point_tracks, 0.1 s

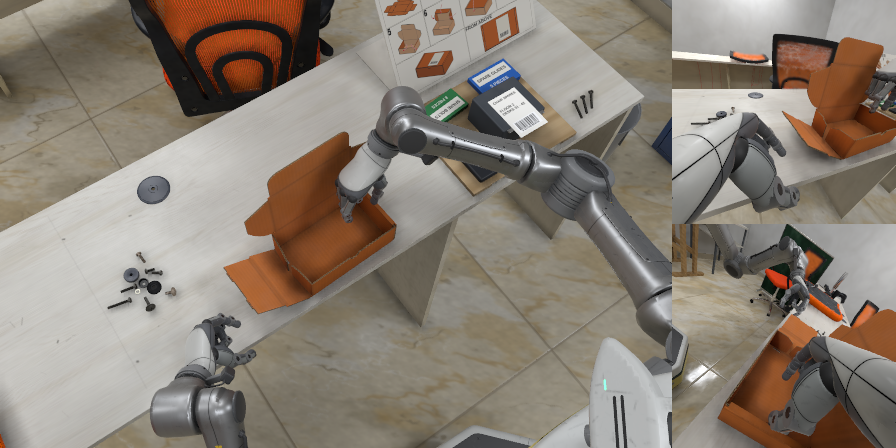R 53 -31 1379, 4 50 86, -80 53 -27, 31, tips 13 18 134, 16 84 136, 7 47 80, -11 44 71. L -176 215 1288, 57 6 82, 51 76 -41, 30, tips 13 -18 134, 16 -83 135, 6 -47 80, -11 -43 71. Base. Camera 1302, -1 -47 -88
0: (361.0, 174.0, 1.276)
1: (371.4, 201.0, 1.386)
2: (351.4, 214.4, 1.372)
3: (0.013, 0.018, 0.134)
4: (0.016, 0.084, 0.136)
5: (0.007, 0.047, 0.080)
6: (-0.011, 0.044, 0.071)
10: (194.0, 343.1, 1.190)
11: (247.4, 348.7, 1.278)
12: (235.2, 326.6, 1.299)
13: (0.013, -0.018, 0.134)
14: (0.016, -0.083, 0.135)
15: (0.006, -0.047, 0.080)
16: (-0.011, -0.043, 0.071)
base: (0.000, 0.000, 0.000)

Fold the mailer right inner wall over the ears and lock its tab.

0: (361.3, 177.4, 1.285)
1: (371.5, 203.9, 1.396)
2: (351.6, 217.3, 1.382)
3: (0.013, 0.019, 0.134)
10: (194.1, 343.0, 1.190)
11: (247.5, 348.7, 1.278)
12: (235.3, 326.4, 1.299)
13: (0.013, -0.019, 0.134)
